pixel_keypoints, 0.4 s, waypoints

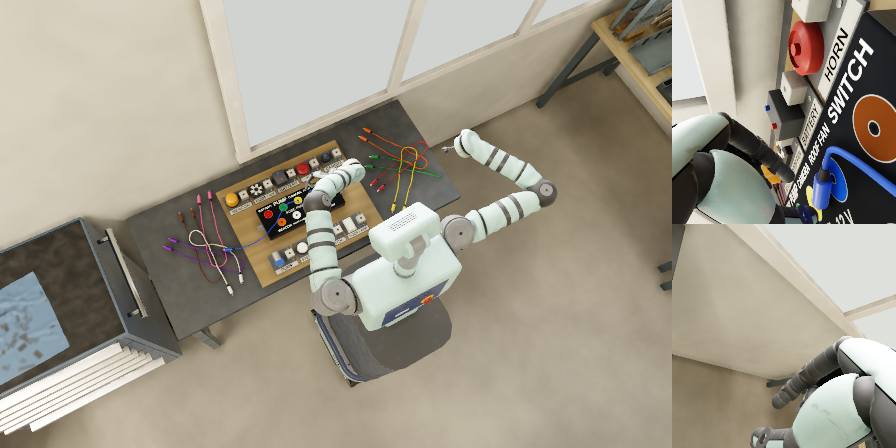R 481 -290 1878, 18 38 91, 20 -92 35, 11, tips 13 23 104, 13 55 105, 5 37 63. L -98 -128 1949, -52 74 43, 76 63 -16, 13, tips 13 -21 105, 12 -58 106, 5 -36 62. Base. Camera 2694, 7 -33 -94

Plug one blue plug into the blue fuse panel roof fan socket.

R628357500626386501627380499t500500500i500500500m500500500 L490417510476455510472450509t500500500i500500500m500500500 B500500500
